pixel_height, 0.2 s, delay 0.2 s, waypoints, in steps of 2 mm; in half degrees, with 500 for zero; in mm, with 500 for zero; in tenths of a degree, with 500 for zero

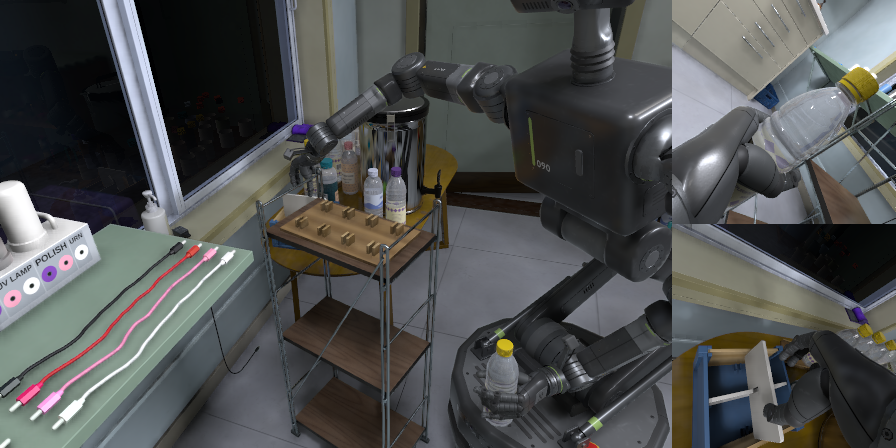R -142 662 1357, -2 100 3, -57 -3 82, 62, tips 15 8 124, 24 86 125, 6 86 125, -10 41 66, -22 39 59. L 268 845 716, -95 1 32, 32 3 95, 27, tips 16 -21 124, 24 -75 128, 4 -51 115, -12 -51 117, -28 -91 108. Base. Camera 1278, -3 51 86, 100 6 0

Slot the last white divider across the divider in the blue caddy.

R302187308499464499501t500501500i500500500m500500500r500500500l500500500 L481383217500500498485t501491499i500502500m500503498r500503499l500499500 B500501500
